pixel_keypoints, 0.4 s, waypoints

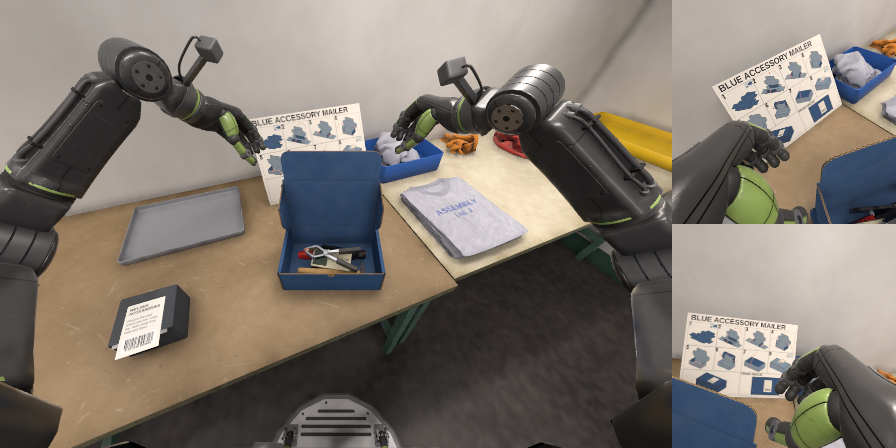R 135 -179 495, -50 40 77, 1 -89 46, 26, tips 15 26 125, 21 68 125, 4 68 125, -13 68 121, -27 70 109. L -179 -160 514, 46 66 59, 3 66 -75, 53, tips 15 -13 124, 21 -81 125, 4 -81 125, -13 -82 121, -27 -84 110. Base. Head 0 46. Camera 584, 0 -69 -72

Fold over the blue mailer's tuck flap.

R609305501563387498559361504t500500500i500501500m500500500r500500500l500500500 L388297473420394475429375479t500500500m500499500r500500500l500501500 B500500500
